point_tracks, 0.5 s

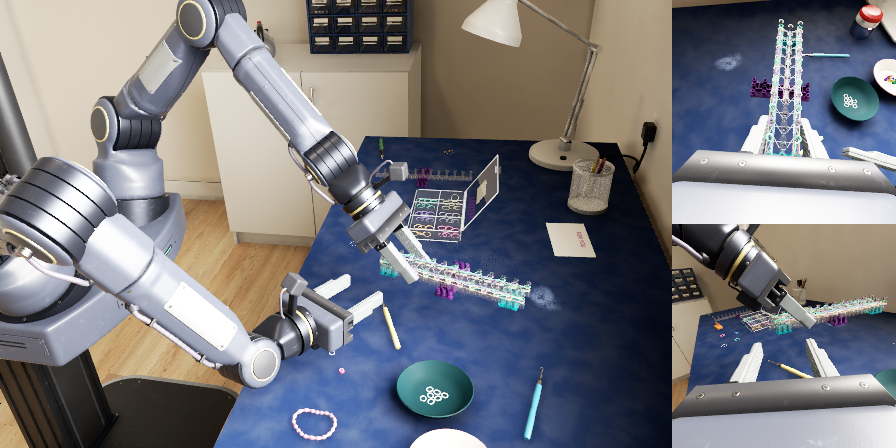R 36 106 936, 69 -33 64, 72 34 -61, 58. L 130 70 967, 62 78 7, -50 47 -73, 41. Camera 662, -6 -86 -50
0: (302.6, 323.6, 0.859)
1: (340.1, 280.4, 0.960)
2: (376.9, 300.4, 0.912)
10: (369.2, 208.8, 0.959)
11: (407.2, 276.0, 0.945)
12: (422.2, 256.7, 0.989)

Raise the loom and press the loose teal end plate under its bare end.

0: (297.0, 314.2, 0.859)
1: (346.0, 281.6, 0.955)
2: (377.0, 306.7, 0.901)
10: (409.9, 221.7, 1.020)
11: (453.4, 277.9, 1.022)
12: (456.9, 261.6, 1.063)
